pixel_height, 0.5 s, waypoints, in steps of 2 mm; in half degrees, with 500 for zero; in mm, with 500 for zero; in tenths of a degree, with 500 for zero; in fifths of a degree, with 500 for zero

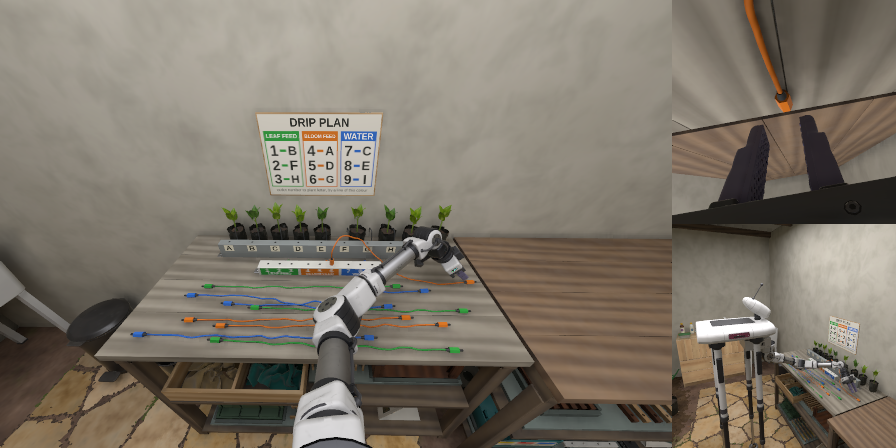R 433 576 544, 70 71 4, -6 0 100, 27. Base. Head 0 34. Camera 1436, 0 56 83, 100 0 0

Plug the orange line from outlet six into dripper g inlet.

R468278411501499500500 B500500500 E501500
